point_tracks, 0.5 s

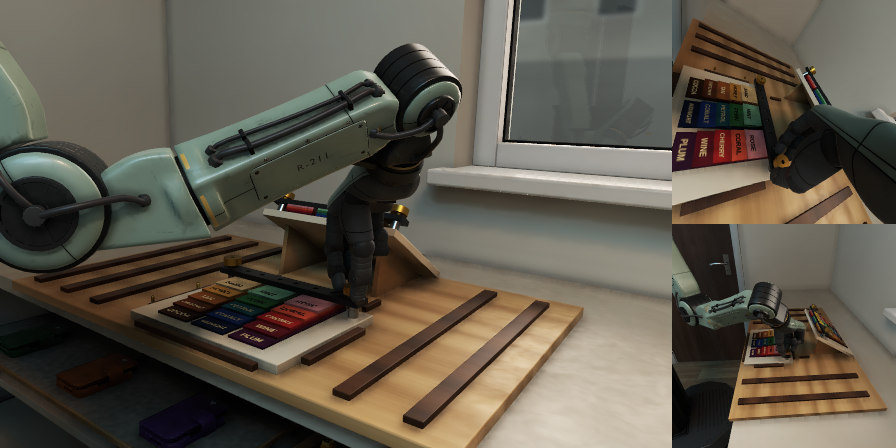R 21 74 689, -2 98 20, -27 -19 94, 22, tips 20 35 149, 31 76 150, 8 75 150, -13 48 80. Camera 277, 3 -98 -20
0: (354.2, 186.5, 0.666)
1: (356.9, 287.0, 0.669)
2: (347.0, 277.1, 0.709)
3: (0.020, 0.035, 0.149)
4: (0.031, 0.076, 0.150)
5: (0.008, 0.075, 0.150)
6: (-0.013, 0.048, 0.080)

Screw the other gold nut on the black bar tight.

0: (355.2, 186.1, 0.666)
1: (355.0, 284.2, 0.679)
2: (348.7, 279.0, 0.699)
3: (0.021, 0.056, 0.143)
4: (0.029, 0.068, 0.148)
5: (0.007, 0.067, 0.147)
6: (-0.013, 0.048, 0.076)
